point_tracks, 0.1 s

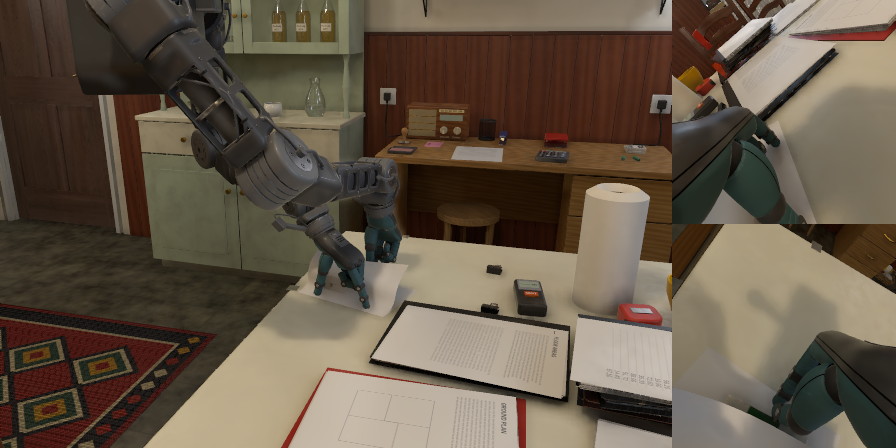R 82 102 1309, -21 98 -4, 50 15 85, 0, tips 15 38 123, 18 49 125, 6 44 68, -10 42 60. L 12 149 1215, 1 95 31, -84 -16 52, 72, tips 15 12 123, 15 -105 123, 6 -44 74, -10 -40 66. Base. Camera 539, -1 -95 -32
0: (382.9, 216.2, 1.315)
1: (369.8, 268.8, 1.301)
2: (373.9, 269.5, 1.318)
3: (0.015, 0.038, 0.123)
4: (0.018, 0.049, 0.125)
5: (0.006, 0.044, 0.068)
6: (-0.010, 0.042, 0.060)
10: (340.0, 240.9, 1.177)
11: (322.2, 290.9, 1.239)
12: (359.9, 301.0, 1.191)
13: (0.015, 0.012, 0.123)
14: (0.015, -0.105, 0.123)
15: (0.006, -0.044, 0.074)
16: (-0.010, -0.040, 0.066)
base: (0.000, 0.000, 0.000)

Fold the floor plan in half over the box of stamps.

0: (382.9, 216.4, 1.314)
1: (369.7, 269.1, 1.300)
2: (373.9, 269.8, 1.317)
3: (0.015, 0.039, 0.122)
4: (0.019, 0.051, 0.125)
5: (0.006, 0.044, 0.069)
6: (-0.010, 0.041, 0.061)
10: (338.6, 244.4, 1.182)
11: (324.9, 295.6, 1.239)
12: (356.6, 303.3, 1.198)
13: (0.018, -0.004, 0.127)
14: (0.015, -0.106, 0.124)
15: (0.006, -0.044, 0.075)
